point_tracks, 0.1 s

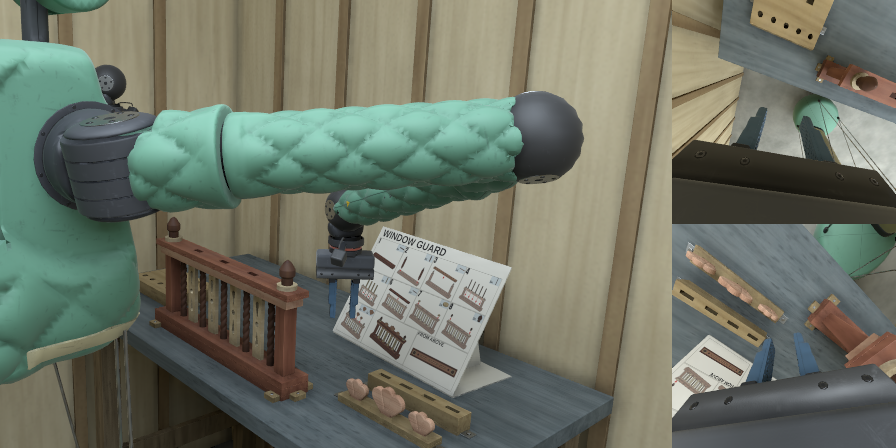R 13 173 1356, -5 97 22, -100 -3 -7, 28. L -574 -147 1739, -5 97 22, 76 18 -63, 47. Base. Camera 666, 5 -97 -22
0: (344.5, 251.6, 1.329)
1: (353.5, 310.4, 1.358)
2: (329.4, 309.8, 1.354)
10: (107.8, 117.7, 1.712)
11: (116.4, 167.0, 1.717)
12: (102.0, 163.6, 1.760)
base: (0.000, 0.000, 0.000)

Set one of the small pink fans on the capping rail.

0: (348.4, 266.3, 1.333)
1: (356.9, 323.9, 1.365)
2: (333.4, 324.7, 1.355)
10: (107.8, 117.6, 1.712)
11: (116.4, 166.9, 1.717)
12: (101.9, 163.5, 1.760)
